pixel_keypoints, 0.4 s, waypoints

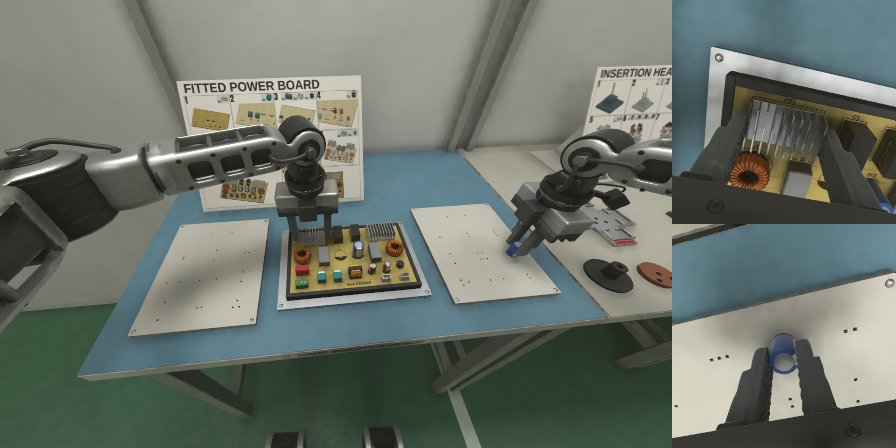R 379 43 502, 0 70 72, 10 71 -69, 20. L -53 19 519, 0 70 71, 100 -7 7, 57. Base. Head -2 46. Camera 429, 0 -70 -72

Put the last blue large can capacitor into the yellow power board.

R717464502677524488683536516 L470445500495510501453514499 B500500500
